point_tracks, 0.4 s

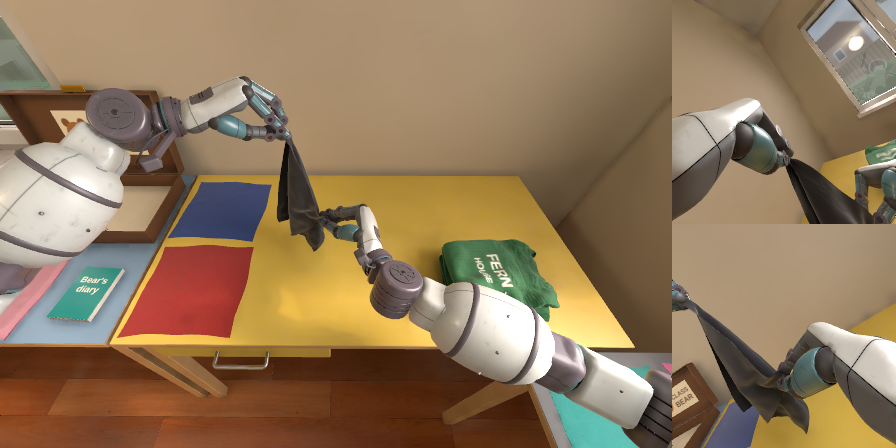R -23 -11 691, -80 -14 58, 45 -78 44, 0, tips 20 53 153, 31 64 155, 4 58 153. L -110 -181 550, 70 23 67, -61 69 40, 0, tips 18 -54 152, 31 -62 155, 5 -60 153. Base. Head 0 48. Camera 1422, 0 -67 -74
0: (368.2, 225.4, 0.622)
1: (323.9, 221.6, 0.687)
2: (327.7, 215.3, 0.696)
3: (0.020, 0.053, 0.153)
4: (0.031, 0.064, 0.155)
5: (0.004, 0.058, 0.153)
10: (219.2, 98.3, 0.469)
11: (276.5, 134.9, 0.554)
12: (281.9, 126.5, 0.546)
13: (0.018, -0.054, 0.152)
14: (0.031, -0.062, 0.155)
15: (0.005, -0.060, 0.153)
base: (0.000, 0.000, 0.000)
head: (0.002, 0.837)

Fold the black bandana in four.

0: (378.8, 206.8, 0.616)
1: (336.5, 208.7, 0.693)
2: (339.5, 201.8, 0.699)
3: (0.026, 0.085, 0.138)
4: (0.028, 0.038, 0.143)
5: (0.006, 0.050, 0.148)
10: (215.9, 97.7, 0.486)
11: (270.9, 132.2, 0.575)
12: (275.9, 124.0, 0.568)
13: (0.025, -0.085, 0.137)
14: (0.028, -0.038, 0.143)
15: (0.007, -0.051, 0.148)
head: (0.004, 0.837)
